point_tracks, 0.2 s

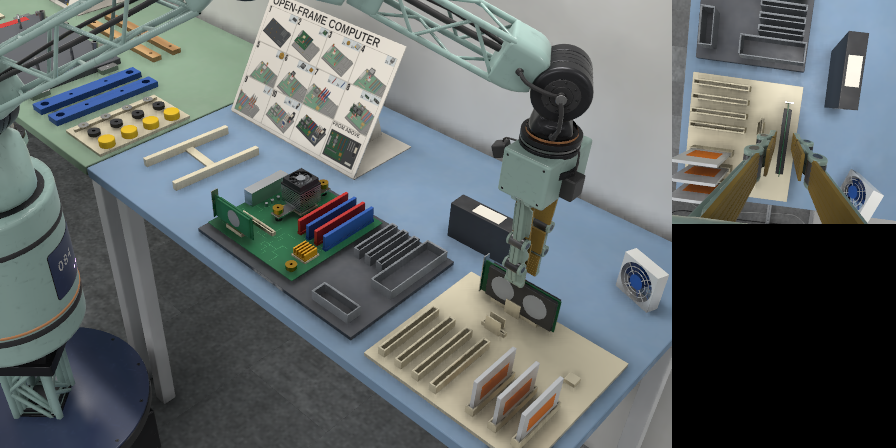R 312 70 1303, -1 79 61, 71 -42 56, 30. Base. Camera 1744, 1 -79 -61
0: (534.8, 207.0, 1.229)
1: (514.0, 271.9, 1.289)
2: (531.3, 258.3, 1.317)
base: (0.000, 0.000, 0.000)

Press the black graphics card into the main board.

0: (532.6, 217.1, 1.242)
1: (512.3, 281.0, 1.301)
2: (529.4, 267.3, 1.329)
